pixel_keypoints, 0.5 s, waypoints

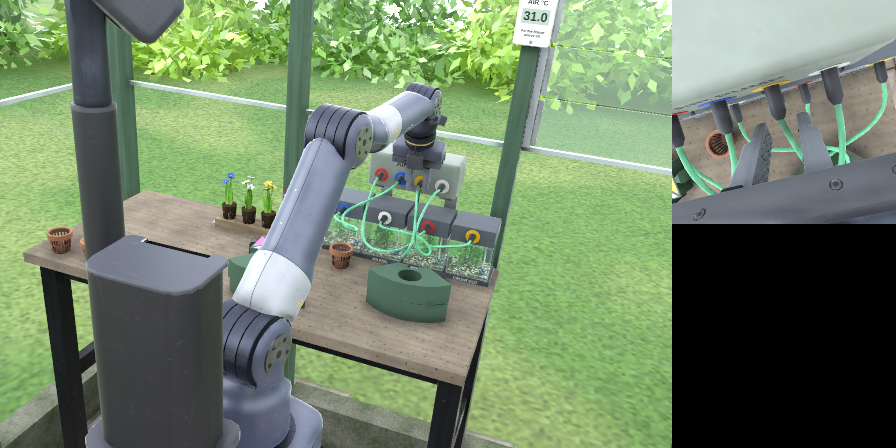R 189 -89 1475, 5 75 66, 93 20 -30, 27. Base. Camera 746, 7 -91 -41

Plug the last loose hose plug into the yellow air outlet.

R582367491569430492592436491 B500500500
